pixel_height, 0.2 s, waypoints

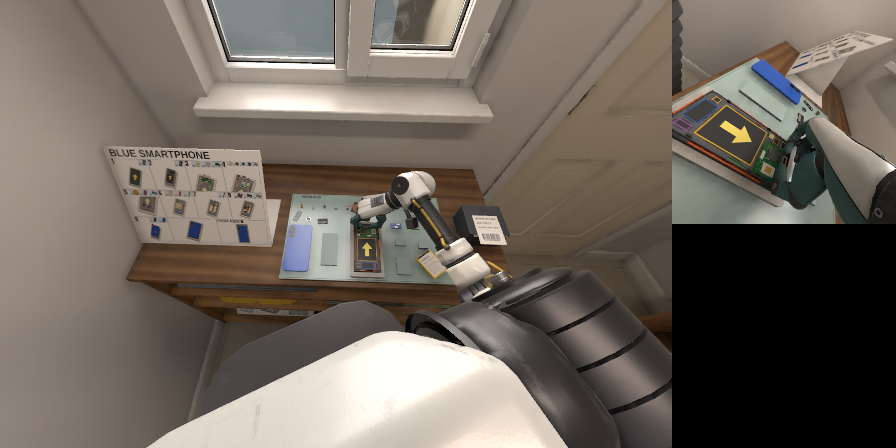R 100 675 414, -6 100 0, -100 -6 5, 9, tips 18 30 106, 18 63 108, 7 44 67, -10 41 60, -22 40 54. Base. Camera 708, 0 85 53, 100 0 0

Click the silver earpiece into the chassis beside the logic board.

R365225037499500500501t500499500i500500500m500500500r500500500l500500500 B500500500
